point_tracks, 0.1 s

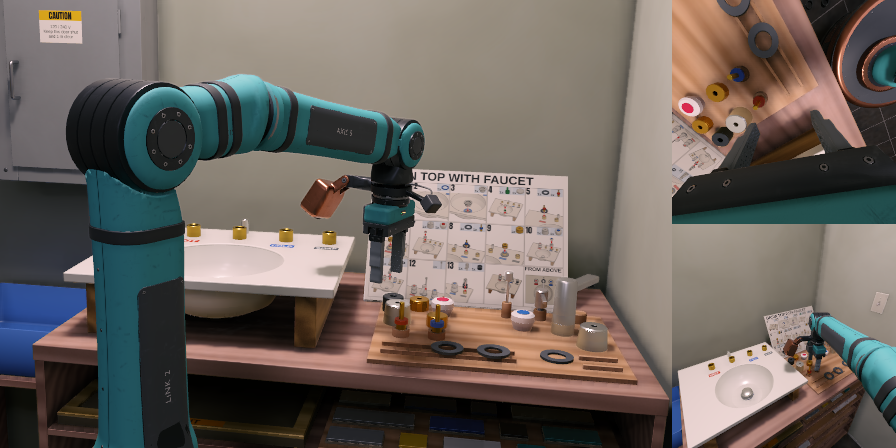R 89 81 1369, -4 98 22, -48 17 -86, 72. Base. Camera 1328, 3 -98 -21
0: (389.8, 202.0, 1.343)
1: (396.7, 263.8, 1.409)
2: (374.2, 275.5, 1.330)
base: (0.000, 0.000, 0.000)

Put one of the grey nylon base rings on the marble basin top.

0: (426.5, 218.9, 1.323)
1: (434.2, 281.2, 1.387)
2: (409.7, 293.3, 1.311)
